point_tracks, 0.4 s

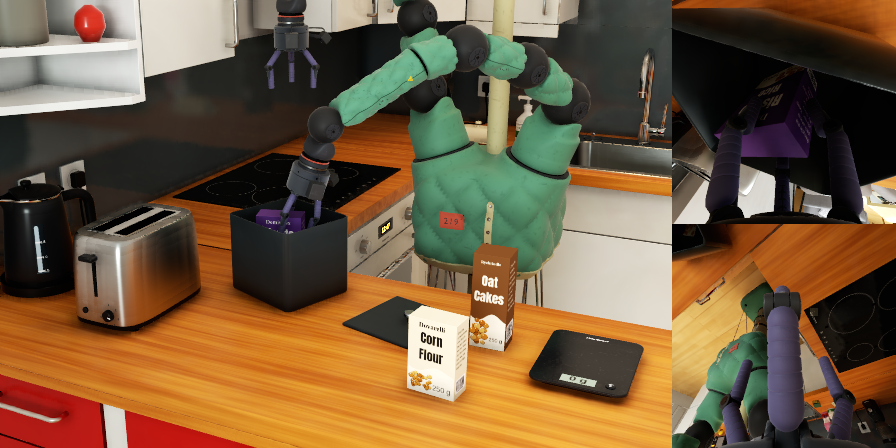R -106 -334 2155, 0 95 32, -90 -14 42, 102. L -95 9 1931, -31 88 35, 94 34 -3, 58. Camera 770, 0 -95 -32
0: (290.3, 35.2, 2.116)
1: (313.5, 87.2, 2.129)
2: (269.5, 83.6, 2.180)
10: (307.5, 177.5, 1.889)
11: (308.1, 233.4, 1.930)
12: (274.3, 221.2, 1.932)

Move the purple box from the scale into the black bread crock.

0: (290.4, 35.2, 2.116)
1: (313.6, 87.2, 2.129)
2: (269.6, 83.5, 2.180)
10: (308.6, 187.1, 1.894)
11: (312.7, 244.0, 1.935)
12: (270.9, 228.4, 1.938)
